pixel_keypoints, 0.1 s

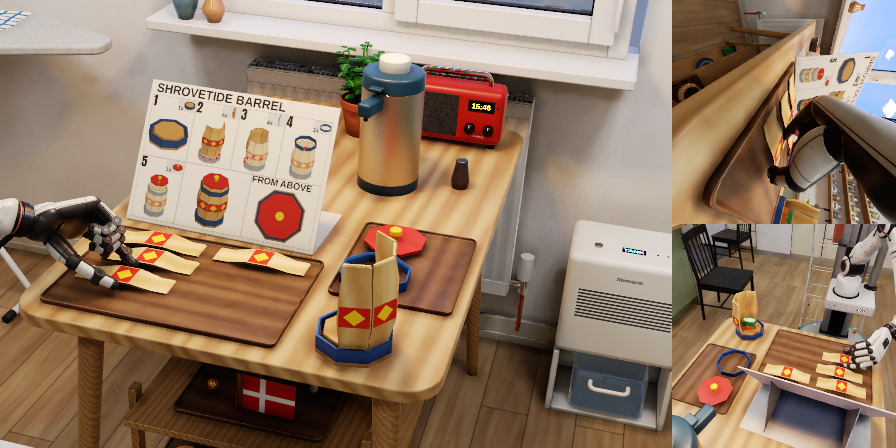R -409 87 1924, 77 63 8, 28 -45 85, 37, tips 21 26 176, 21 108 178, 9 62 105, -14 57 93, -30 56 84. Base. Camera 1772, 4 -88 -47

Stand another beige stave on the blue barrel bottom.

R234507500276580499292555501t500501500i500499500m500500500r500500500l500500500 B500500500
